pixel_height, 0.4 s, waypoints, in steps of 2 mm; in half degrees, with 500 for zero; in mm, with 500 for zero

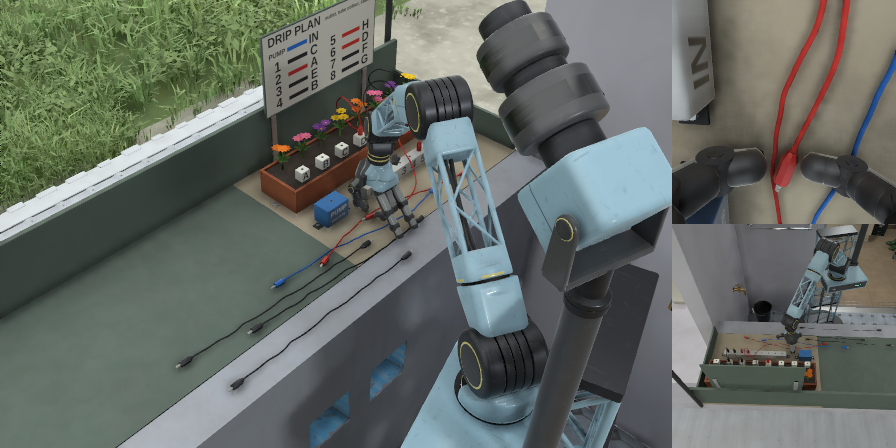R 102 1352 1617, -7 99 -7, 74 0 -67, 24, tips 0 -25 158, 30 125 157, 0 23 160, -30 122 159. Camera 2276, 0 65 76, 100 0 0

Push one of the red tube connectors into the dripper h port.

R373215463500509500501t500500500i500499500m500500500r500503497
